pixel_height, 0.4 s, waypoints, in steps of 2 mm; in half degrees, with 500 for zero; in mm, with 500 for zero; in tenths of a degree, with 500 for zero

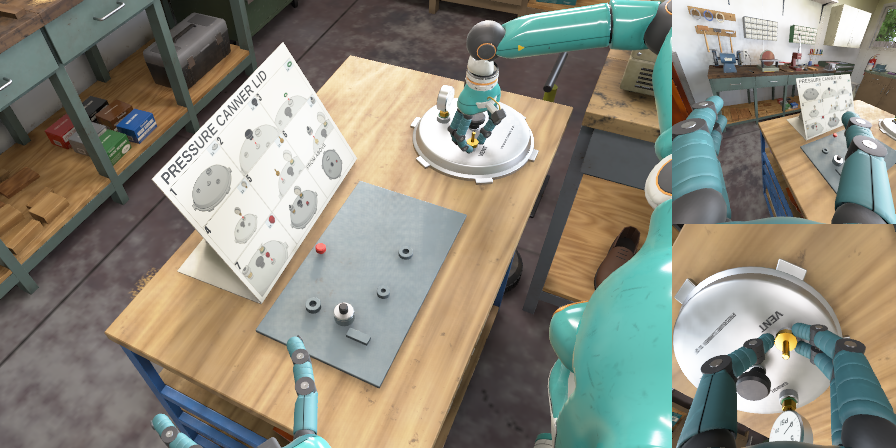R 237 802 928, 1 100 0, -91 1 -40, 20, tips 0 -19 145, 12 17 146, -12 19 147. L -138 527 251, -56 7 83, 83 -2 56, 126, tips 0 75 145, 12 -74 147, -12 -74 147. Base. Camera 1709, -5 75 66, 100 7 0

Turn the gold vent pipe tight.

R471140453499392501510t500495500i500507500m500503500 L234389591500500500500 B500500500
